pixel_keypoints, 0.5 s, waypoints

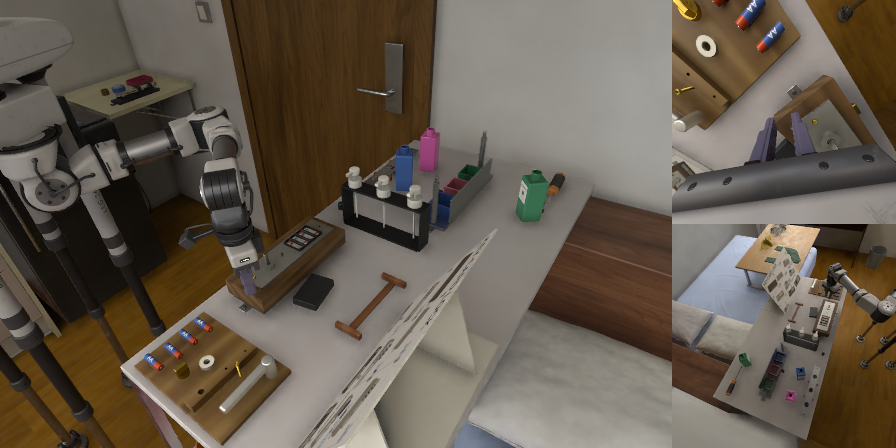R -177 120 881, 7 80 59, -41 -52 75, 22. Base. Camera 679, -7 -81 -59

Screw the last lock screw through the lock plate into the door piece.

R390558422415631440394627416 B500500500
